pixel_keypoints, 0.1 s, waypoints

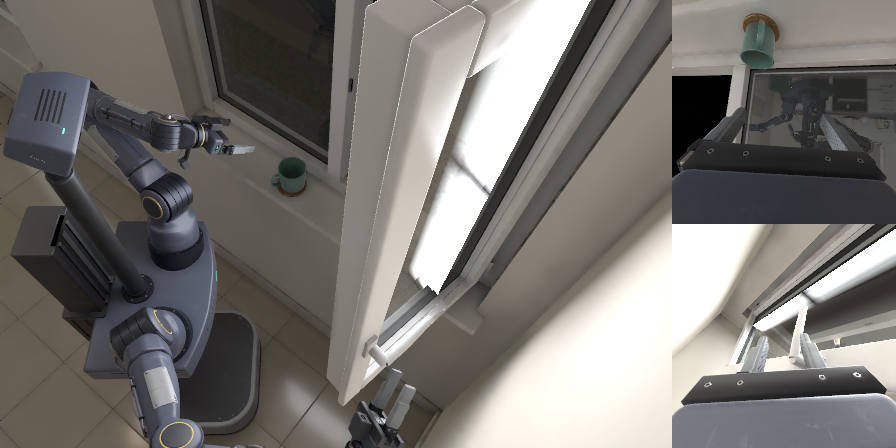R 113 279 874, 45 -89 -7, -28 -21 94, 46. L -272 -245 1387, 63 -13 77, -62 -67 40, 109. Camera 2298, 5 -53 -84

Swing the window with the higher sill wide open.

R521847489564781485553750487 L365366500389346500414388500
